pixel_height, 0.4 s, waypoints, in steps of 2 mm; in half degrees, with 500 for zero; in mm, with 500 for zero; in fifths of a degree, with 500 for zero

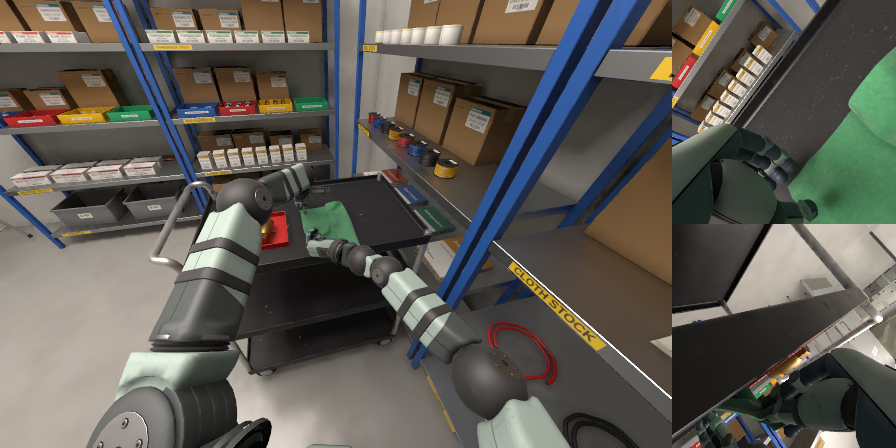R -57 459 506, -18 13 98, -95 25 -20, 0, tips 11 38 105, 19 42 105, 1 41 106, -11 39 102. L -119 485 688, -1 100 3, 24 3 -97, 28, tips 13 -19 105, 18 -60 106, 3 -59 106, -11 -61 102. Head 32 39. Camera 1360, 0 63 77, 100 0 0

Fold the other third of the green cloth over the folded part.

R316235451500500500500t504523491i497486493m502491495r500500500 L303209433500501500501t500500500i500500500m500500500r500500500
